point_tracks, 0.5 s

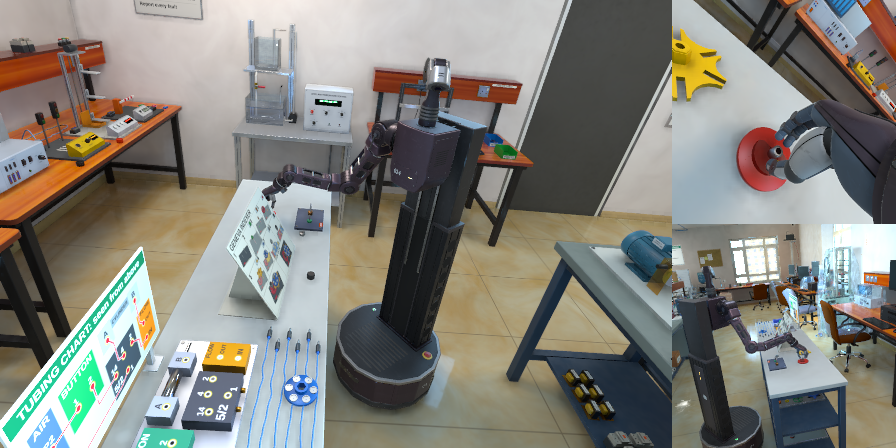R -310 -73 1709, -9 86 51, -99 -14 6, 24, tips 13 22 104, 20 59 105, 5 59 105, -8 34 55, -18 33 50. Base. Camera 868, 9 -86 -51
0: (266.2, 182.6, 1.648)
1: (271.1, 207.5, 1.708)
2: (261.5, 206.2, 1.711)
3: (0.013, 0.022, 0.104)
4: (0.020, 0.059, 0.105)
5: (0.005, 0.059, 0.105)
6: (-0.008, 0.034, 0.055)
7: (-0.018, 0.033, 0.050)
base: (0.000, 0.000, 0.000)

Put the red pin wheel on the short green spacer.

0: (266.2, 184.6, 1.653)
1: (271.1, 209.3, 1.713)
2: (261.6, 208.0, 1.715)
3: (0.013, 0.021, 0.104)
4: (0.020, 0.058, 0.105)
5: (0.005, 0.058, 0.105)
6: (-0.008, 0.034, 0.056)
7: (-0.018, 0.033, 0.051)
